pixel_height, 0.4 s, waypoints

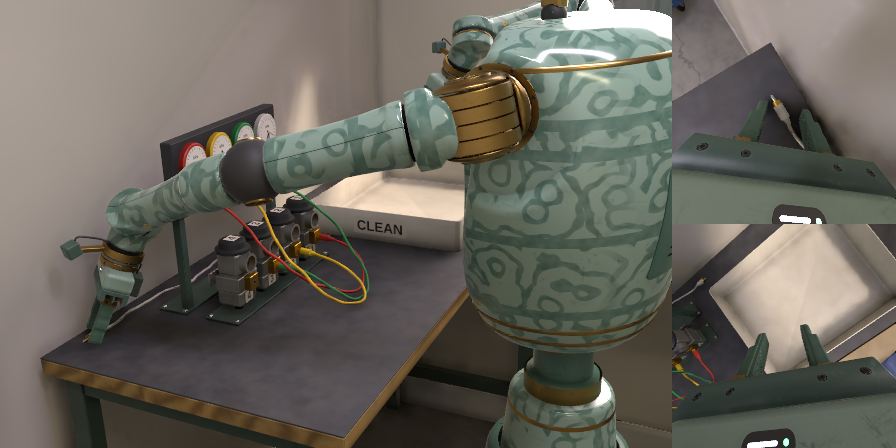R 193 390 1661, -30 88 37, 78 0 63, 45. L -428 612 1206, -41 90 -14, -33 -1 94, 45. Camera 628, -1 34 94, 100 4 0

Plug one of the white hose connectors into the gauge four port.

R434122237 L094329015500499499461
